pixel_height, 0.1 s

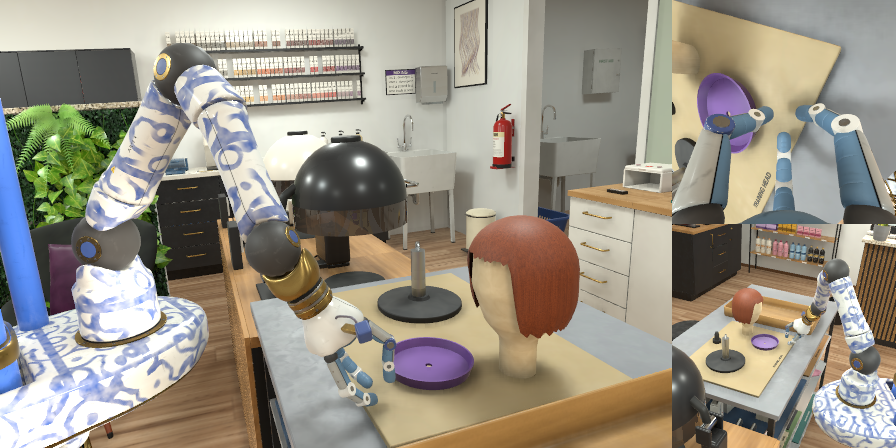R 31 390 622, 50 86 4, -86 51 -7, 31, tips 0 -22 146, 21 12 147, -21 12 147. Base. Camera 433, -1 23 97, 100 6 0

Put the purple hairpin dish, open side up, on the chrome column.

R367363068500497501499t500500500i500500500m501500500 B500500500
